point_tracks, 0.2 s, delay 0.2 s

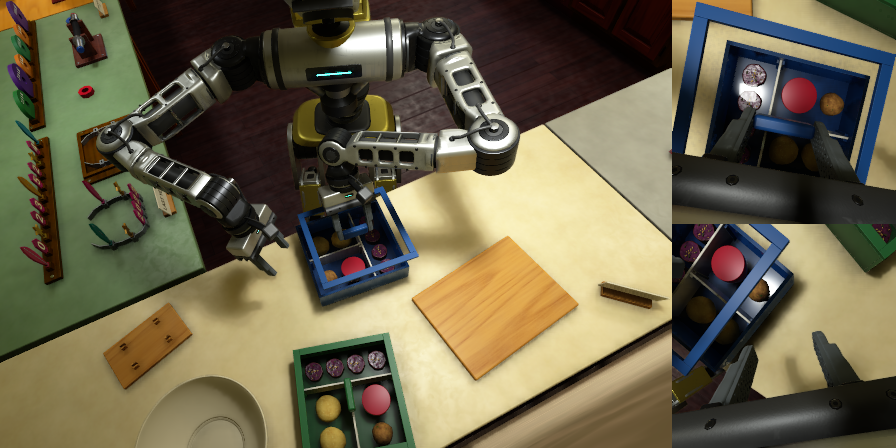R -130 72 908, 41 58 71, -32 81 -48, 59. L 42 12 944, 20 79 58, -94 32 -10, 59. Base. Camera 940, -9 -53 -84
0: (244.8, 224.5, 0.823)
1: (282.6, 241.0, 0.927)
2: (268.3, 272.0, 0.889)
10: (343.6, 183.7, 0.874)
11: (337.2, 233.9, 0.940)
12: (370.0, 222.7, 0.948)
base: (0.000, 0.000, 0.000)

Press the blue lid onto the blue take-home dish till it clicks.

0: (245.0, 224.5, 0.823)
1: (282.8, 241.0, 0.927)
2: (268.5, 272.1, 0.889)
10: (336.3, 185.5, 0.887)
11: (332.3, 234.1, 0.953)
12: (360.7, 224.7, 0.960)
